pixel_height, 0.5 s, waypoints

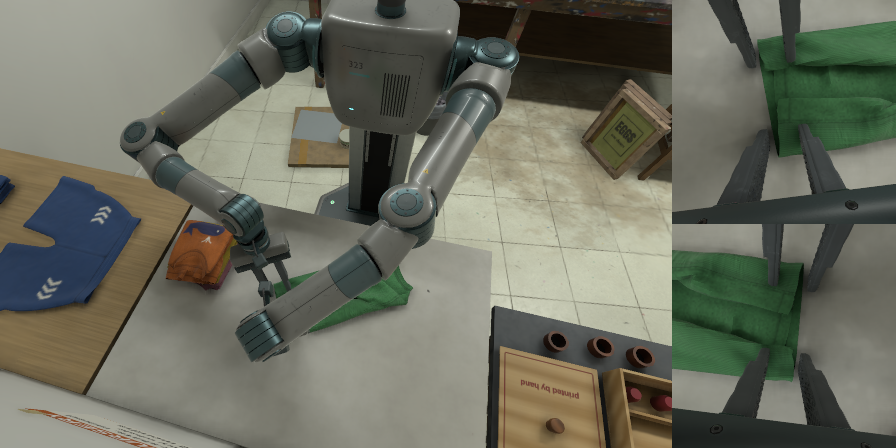R -165 856 333, 17 95 -26, -96 10 -26, 36. L -134 857 232, 2 95 31, 96 -11 26, 36. Base. Camera 875, -2 85 52, 100 2 0

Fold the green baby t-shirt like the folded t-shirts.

R279287016500500500493 L288327016500500500493 B500500500
